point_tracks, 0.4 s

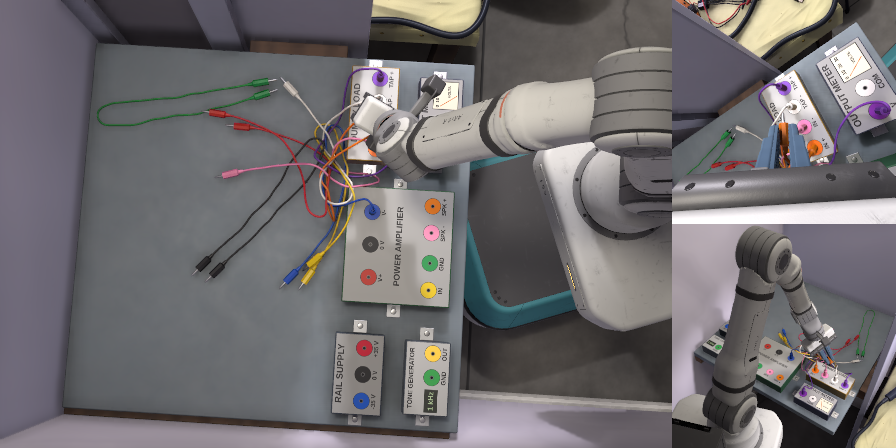R 71 -182 1314, -12 -36 92, 84 45 29, 11. Base. Camera 1427, -1 -10 -100
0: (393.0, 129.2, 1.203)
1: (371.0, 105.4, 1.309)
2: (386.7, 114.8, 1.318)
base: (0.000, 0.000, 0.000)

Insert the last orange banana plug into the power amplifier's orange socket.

0: (411.2, 127.9, 1.163)
1: (364.0, 126.4, 1.264)
2: (374.5, 130.7, 1.274)
